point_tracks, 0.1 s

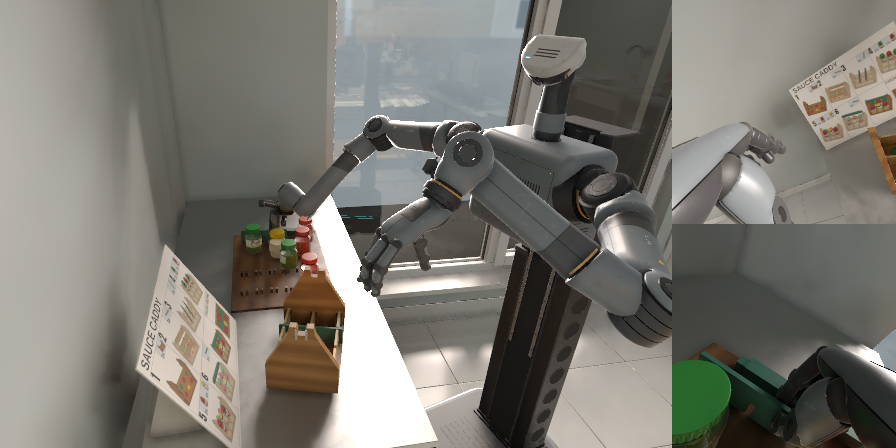R -225 30 1630, -21 89 41, -20 -45 87, 1, tips 17 38 123, 24 56 125, 6 55 125, -13 40 64. L 103 81 765, -2 89 45, 90 -17 39, 96, tips 17 13 122, 29 -106 123, 6 -107 125, -18 -107 121. Camera 811, 2 -89 -45
0: (277.9, 201.1, 1.580)
1: (273.0, 232.6, 1.620)
2: (272.5, 229.8, 1.639)
3: (0.017, 0.038, 0.123)
4: (0.024, 0.056, 0.125)
5: (0.006, 0.055, 0.125)
6: (-0.013, 0.040, 0.064)
10: (401.7, 206.2, 0.711)
11: (423.7, 263.3, 0.788)
12: (365.6, 278.0, 0.742)
13: (0.017, 0.013, 0.122)
14: (0.029, -0.106, 0.123)
15: (0.006, -0.107, 0.125)
16: (-0.018, -0.107, 0.121)

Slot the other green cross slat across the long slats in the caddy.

0: (277.7, 198.6, 1.576)
1: (272.8, 230.1, 1.616)
2: (272.4, 227.5, 1.634)
3: (0.019, 0.054, 0.118)
4: (0.023, 0.048, 0.122)
5: (0.006, 0.047, 0.121)
6: (-0.013, 0.040, 0.061)
10: (401.9, 206.2, 0.711)
11: (423.8, 263.3, 0.787)
12: (365.7, 278.0, 0.742)
